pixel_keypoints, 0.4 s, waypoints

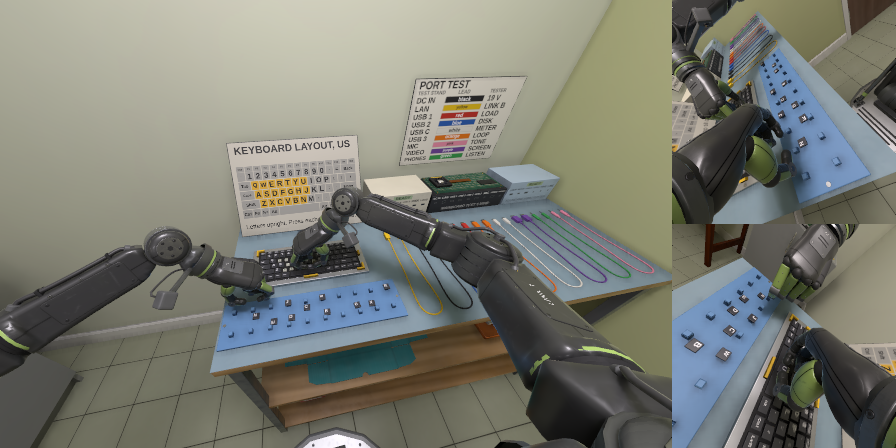R -70 119 619, 0 77 64, -98 13 -15, 4, tips 18 33 106, 18 59 108, 6 44 64, -10 42 56, -22 41 51. L -198 186 531, 0 78 63, -98 12 -15, 11, tips 18 -29 106, 17 -66 108, 7 -43 74, -10 -40 66, -22 -39 59. Base. Camera 515, 0 -77 -64

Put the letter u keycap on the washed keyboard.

R472497584478543574472544576t500505497i501494497m500500500r500500500l501499501 L459557544460607539469604537t500500500i500500500m500500500r500500500l500500500 B500500500
